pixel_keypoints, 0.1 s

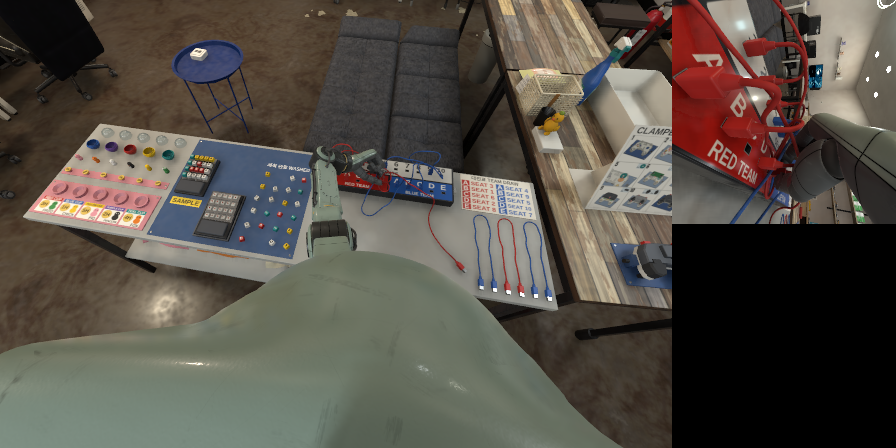R 162 -169 1008, 69 57 44, 46 -82 33, 0, tips 17 44 148, 21 70 150, 8 54 75, -13 51 67. Base. Camera 876, 0 -47 -88

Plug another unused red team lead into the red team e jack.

R522399505540437502544428505t506522492i504476490m500500500r500500500
